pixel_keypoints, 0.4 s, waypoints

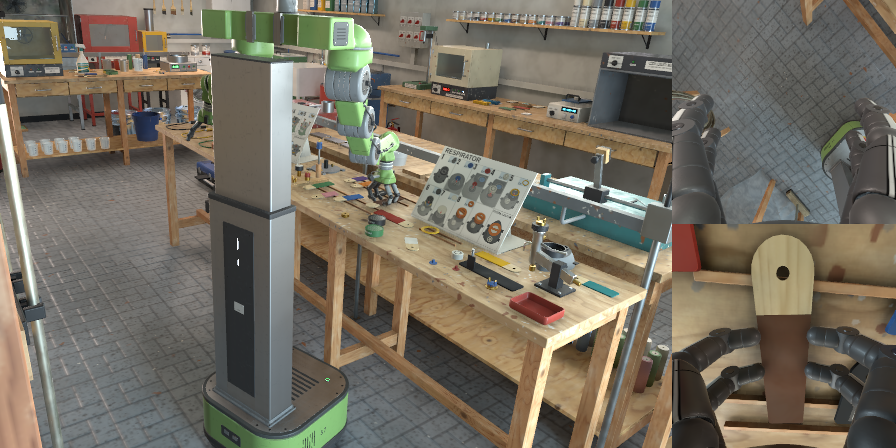R 190 -85 2287, -5 93 36, -67 -30 68, 38, tips 18 -27 131, 18 27 130, -18 27 130, -18 -26 130. L -531 -342 2303, -21 78 59, 96 27 -1, 126, tips 18 74 147, 18 -74 147, -18 -74 147, -18 74 147. Base. Camera 1574, 5 -93 -37

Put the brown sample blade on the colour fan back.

R549411479550456482543452478t500507497i500489496m500490496r500510496 L374337500388382500355368500 B500500500
